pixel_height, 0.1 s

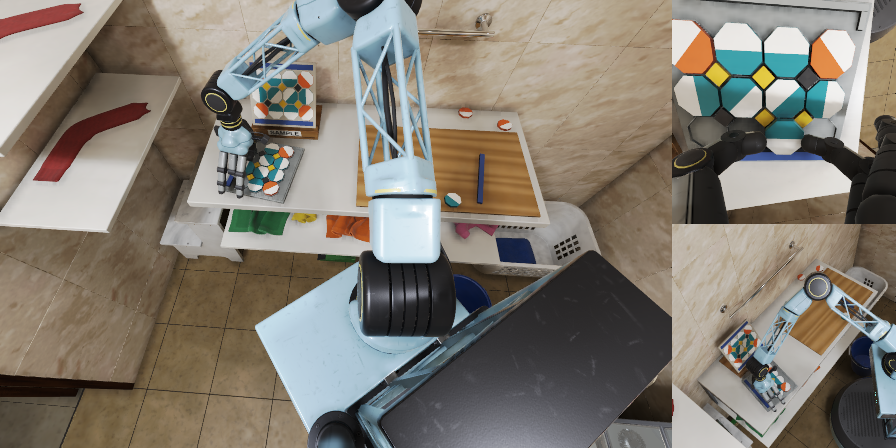R -297 818 669, -2 100 -5, -26 -5 -97, 41, tips 0 -33 158, 30 117 162, 0 31 161, -30 118 162. Camera 855, 0 88 48, 100 0 0

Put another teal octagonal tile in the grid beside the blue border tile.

R244166035500498501485t500502499i500500500m500497499r500500500
